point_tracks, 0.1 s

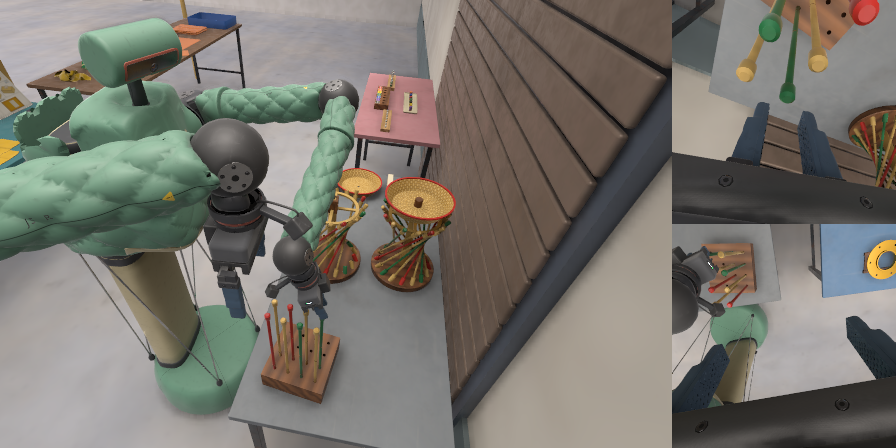R -133 82 536, -6 75 66, -8 65 -75, 110. L -34 216 894, 28 71 65, -6 -66 75, 29. Base. Camera 1868, 5 -75 -66
0: (238.3, 216.7, 0.457)
1: (258.3, 246.5, 0.585)
2: (235.8, 312.4, 0.487)
10: (305.8, 279.0, 0.817)
11: (321.3, 299.7, 0.912)
12: (322.0, 315.6, 0.876)
base: (0.000, 0.000, 0.000)

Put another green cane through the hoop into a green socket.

0: (238.1, 217.5, 0.456)
1: (258.2, 247.2, 0.584)
2: (235.6, 313.3, 0.486)
10: (305.7, 279.9, 0.817)
11: (321.1, 300.4, 0.913)
12: (321.8, 316.4, 0.876)
